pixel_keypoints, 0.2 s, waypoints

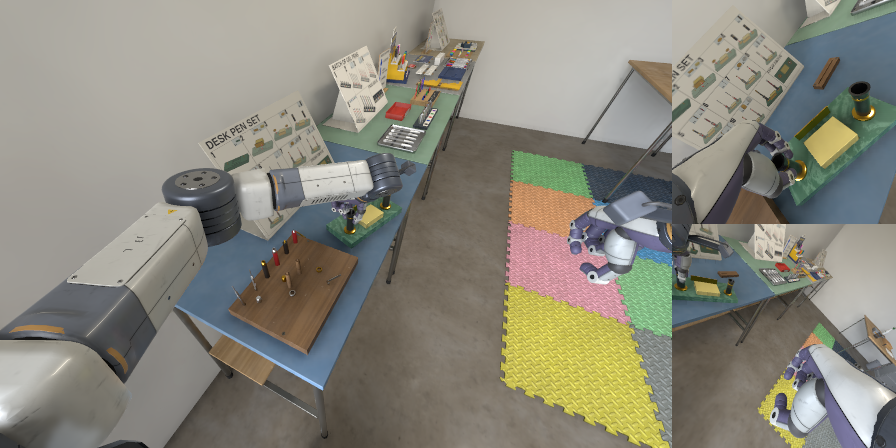R 380 61 427, -1 72 69, 20 -68 71, 11, tips 18 28 107, 18 66 108, 6 43 74, -10 40 66, -21 39 59. L 43 -19 741, 0 72 69, 56 57 -60, 14, tips 17 -33 124, 24 -61 125, 6 -63 125, -9 -40 63, -21 -39 57. Head 12 44. Camera 1351, 0 -72 -69

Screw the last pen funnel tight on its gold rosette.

R799469500745571496735544503t500500500i500500500m500500500r500500500l501500500 L516433498515491502514484495t500484495i499507497m500510496r500500498l500499498 E501500
